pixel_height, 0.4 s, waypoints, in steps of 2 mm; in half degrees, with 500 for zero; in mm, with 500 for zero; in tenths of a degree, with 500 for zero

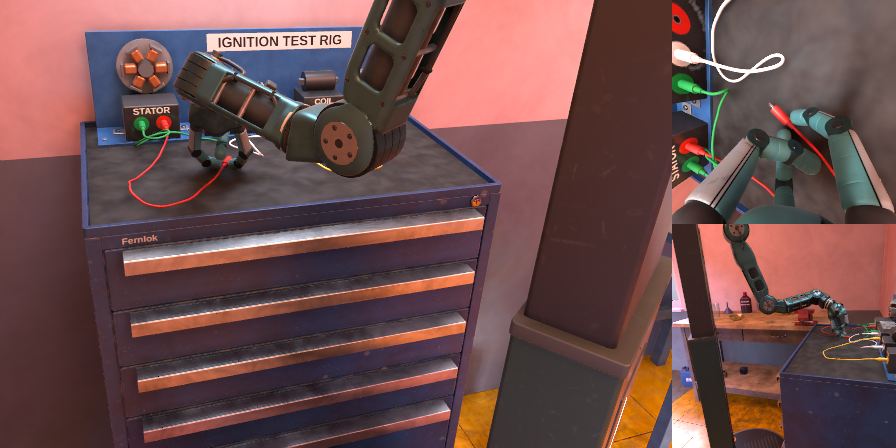R -173 438 1064, 0 91 42, 0 42 -91, 27, tips 0 30 107, 15 9 153, -16 9 153. Base. Camera 1418, 2 47 88, 100 -5 0

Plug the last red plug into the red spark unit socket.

R223159488500500500501i501501500m500500500 B500500500
